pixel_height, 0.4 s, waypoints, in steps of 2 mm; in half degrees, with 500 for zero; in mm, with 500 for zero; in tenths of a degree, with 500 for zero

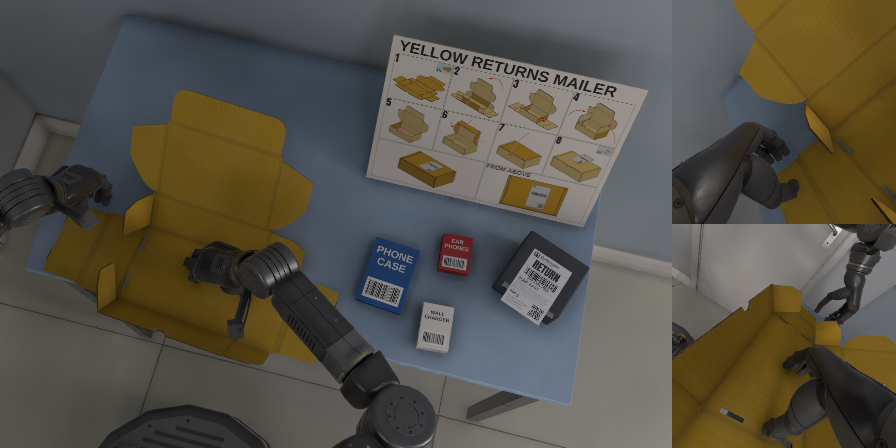R -200 1285 320, 0 100 1, -94 -1 35, 84, tips 14 -1 125, 21 96 126, 4 101 125, -13 99 122, -28 99 105. L -434 1252 451, -6 98 -17, -39 -18 -90, 36, tips 16 -21 124, 21 -72 125, 4 -73 125, -12 -73 122, -28 -75 110. Base. Camera 2082, 1 95 32, 100 -1 0

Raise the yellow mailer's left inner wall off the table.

R220284400503500512504t501495499i500501499m500498500r500500500l500500500 L098210400494498504499t500500500i500500500m500501499l500500500 B500501500
